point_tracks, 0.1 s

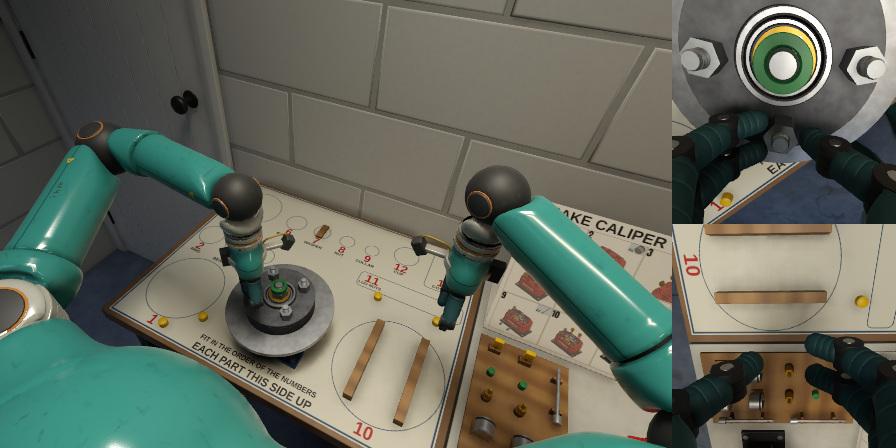R 180 141 596, -5 75 66, 40 -59 70, 28, tips 0 -23 145, 12 22 147, -12 22 146. L -155 133 699, -5 74 67, 35 65 -68, 20, tips 0 19 145, 12 -19 146, -12 -19 146. Base. Camera 710, 5 -74 -67
0: (468.1, 260.0, 0.517)
1: (443.8, 322.2, 0.580)
2: (449.3, 299.8, 0.613)
3: (0.000, -0.023, 0.145)
4: (0.012, 0.022, 0.147)
5: (-0.012, 0.022, 0.146)
10: (245.4, 249.7, 0.618)
11: (254.8, 302.0, 0.685)
12: (250.6, 285.3, 0.712)
13: (0.000, 0.019, 0.145)
14: (0.012, -0.019, 0.146)
15: (-0.012, -0.019, 0.146)
base: (0.000, 0.000, 0.000)

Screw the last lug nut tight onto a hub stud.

0: (468.0, 260.0, 0.517)
1: (443.6, 322.2, 0.580)
2: (449.2, 299.7, 0.613)
5: (-0.012, 0.021, 0.146)
10: (246.1, 249.6, 0.619)
11: (259.1, 298.3, 0.692)
12: (247.6, 288.7, 0.707)
13: (0.000, 0.015, 0.145)
14: (0.012, -0.015, 0.146)
15: (-0.012, -0.015, 0.146)
